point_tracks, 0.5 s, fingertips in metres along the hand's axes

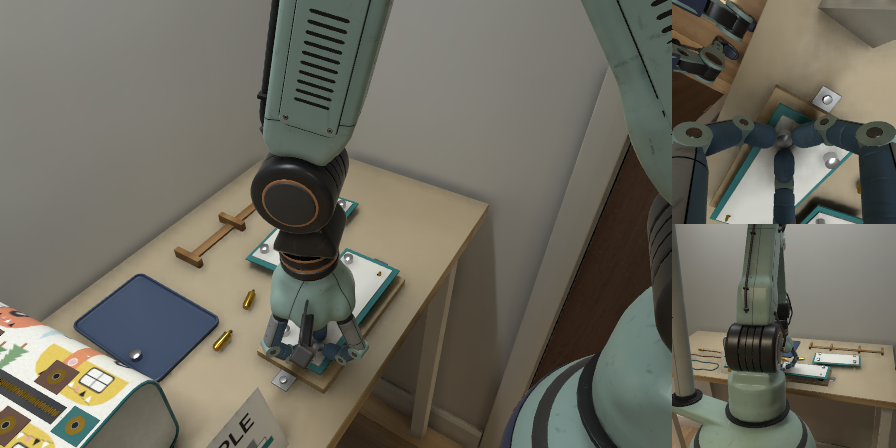R -21 151 598, 4 76 65, -83 -34 44, 16, tips 0 -16 132, 14 8 132, -14 8 132. Base. Camera 540, -3 -76 -65
0: (311.1, 279.7, 0.520)
1: (330.2, 354.5, 0.590)
2: (305.8, 341.2, 0.606)
3 thumb: (0.000, -0.016, 0.132)
4 index: (0.014, 0.008, 0.132)
5 middle: (-0.014, 0.008, 0.132)
base: (0.000, 0.000, 0.000)

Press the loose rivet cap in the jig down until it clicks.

0: (310.8, 273.7, 0.514)
1: (328.4, 349.1, 0.585)
2: (307.2, 337.6, 0.599)
3 thumb: (0.000, -0.011, 0.132)
4 index: (0.010, 0.005, 0.132)
5 middle: (-0.010, 0.006, 0.132)
